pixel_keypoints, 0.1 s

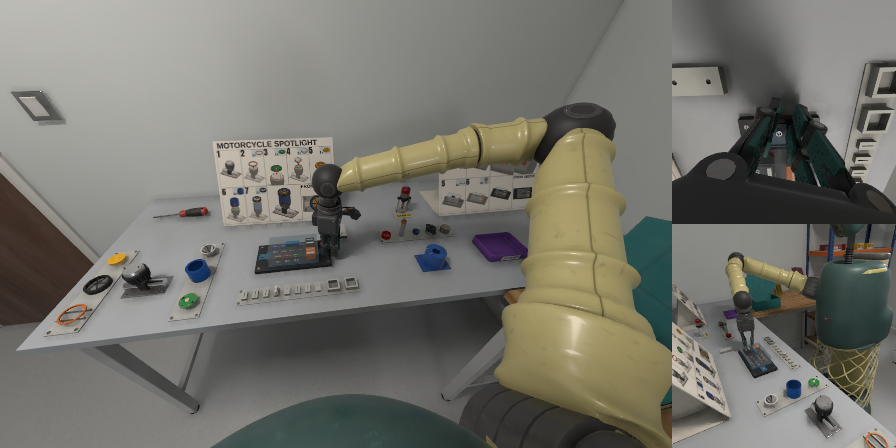R -16 74 702, 0 78 63, -19 62 -76, 18. Base. Head -20 39. Camera 533, 0 -78 -63

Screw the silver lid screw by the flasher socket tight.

R493485512492524515496538506 B500500500
